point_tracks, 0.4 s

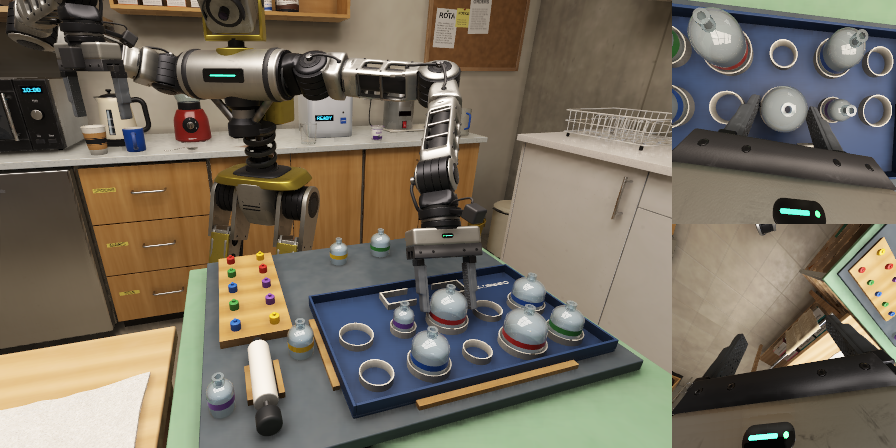R -459 -220 728, 0 92 38, 94 13 -31, 110. L 180 127 598, 5 99 -13, -99 4 -10, 66. Base. Camera 1207, 0 -92 -38
0: (85.3, 42.6, 0.682)
1: (76.7, 109.4, 0.748)
2: (126.5, 111.9, 0.708)
10: (440.1, 228.0, 0.613)
11: (421.0, 303.7, 0.593)
12: (472.4, 300.3, 0.602)
base: (0.000, 0.000, 0.000)

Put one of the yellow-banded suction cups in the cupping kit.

0: (85.4, 42.5, 0.682)
1: (76.8, 109.2, 0.748)
2: (126.6, 111.7, 0.708)
10: (432.3, 193.8, 0.616)
11: (407.5, 266.5, 0.601)
12: (461.0, 266.9, 0.600)
